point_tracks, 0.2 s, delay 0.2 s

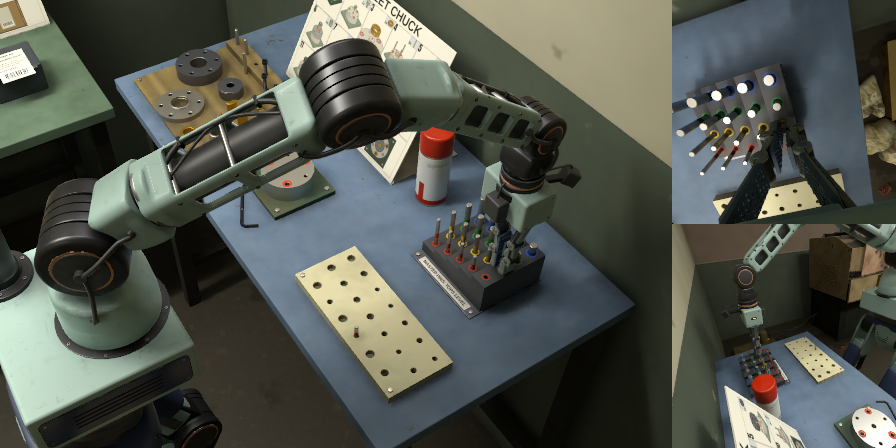R 270 57 1311, 1 67 74, 52 63 -58, 6. Base. Camera 1080, -1 -68 -74
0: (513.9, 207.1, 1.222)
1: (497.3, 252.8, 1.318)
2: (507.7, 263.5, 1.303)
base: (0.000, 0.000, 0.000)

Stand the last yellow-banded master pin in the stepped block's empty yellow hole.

0: (513.9, 207.0, 1.222)
1: (494.0, 249.2, 1.323)
2: (511.0, 266.8, 1.299)
